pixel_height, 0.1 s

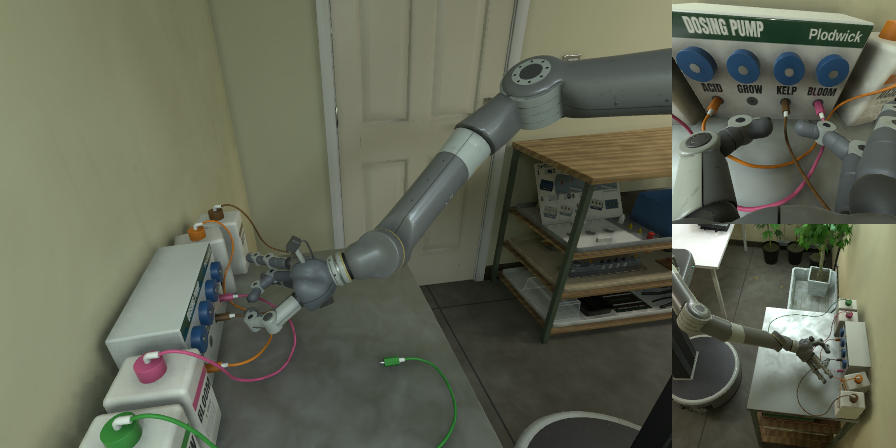R -195 439 512, -94 32 -11, -12 -1 99, 26, tips 0 -26 158, 30 123 159, 0 23 160, -30 125 157. Camera 509, -3 47 88, 100 6 0

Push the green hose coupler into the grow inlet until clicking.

R265306077507498485499t500501500i500503497m500500500r500500500
